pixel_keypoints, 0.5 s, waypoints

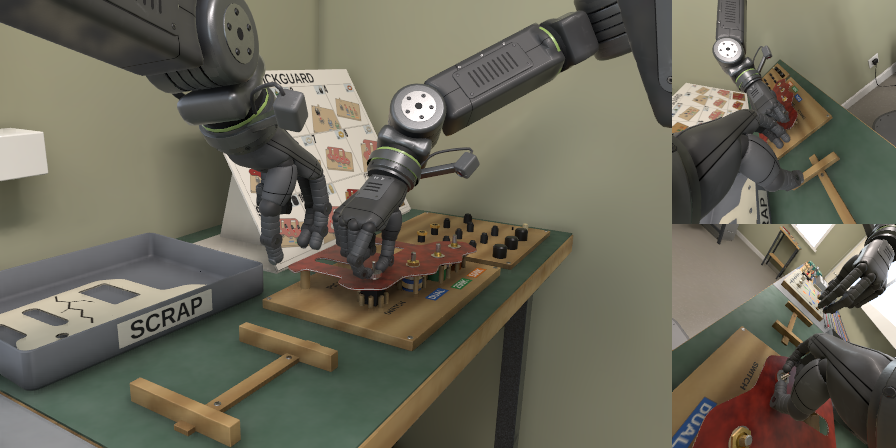R 41 62 694, -4 97 22, -61 15 -78, 5, tips 14 26 90, 15 52 91, 5 36 54, -8 34 49, -18 34 44. L -39 18 556, -1 97 26, -52 22 -82, 40, tips 13 -13 104, 20 -66 105, 6 -65 105, -8 -34 56, -18 -33 50. Base. Camera 273, 1 -96 -26

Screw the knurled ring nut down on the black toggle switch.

R542424499543577497523581501t500498500i500501500m500500500r500500500l500500500 L454331499437540503473518496t500500500i500501500m500499500r499500500l500500500 B500500500
